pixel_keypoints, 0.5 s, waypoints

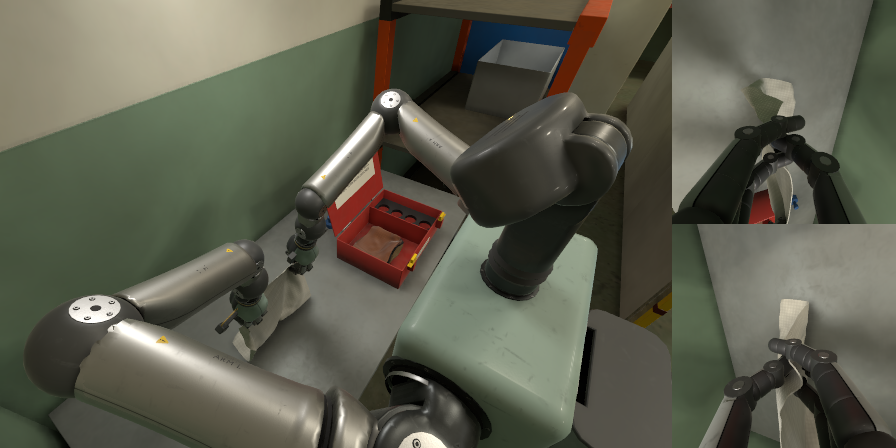R -120 123 964, -24 52 82, 77 62 -16, 0, tips 0 3 142, 23 -7 143, 0 15 150, -23 -3 144. L -238 241 838, -25 53 81, -76 -63 18, 0, tips 0 -6 141, 23 12 140, 0 -17 152, -23 6 140. Base. Camera 1016, -1 -73 -69

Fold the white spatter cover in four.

R477551510466571510473580509t500509495i500500500m500483493r500499500 L425634510419648509424656510t500485489i500500500m500532486r500500500 B500500500
